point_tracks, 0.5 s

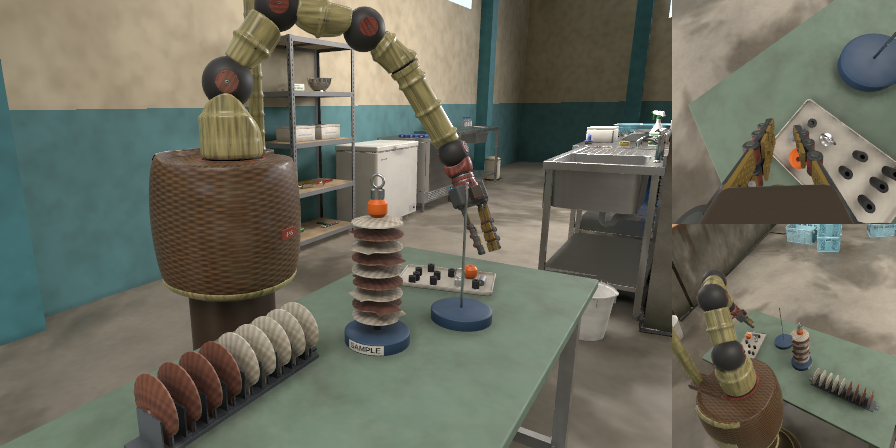R 415 59 1337, 30 94 -14, -92 24 -32, 30. Base. Camera 490, -2 -97 -24
0: (470.8, 203.5, 1.353)
1: (492.7, 242.0, 1.345)
2: (478.0, 246.7, 1.329)
base: (0.000, 0.000, 0.000)

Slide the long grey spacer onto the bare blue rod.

0: (477.2, 204.2, 1.319)
1: (493.2, 245.6, 1.327)
2: (475.4, 248.9, 1.326)
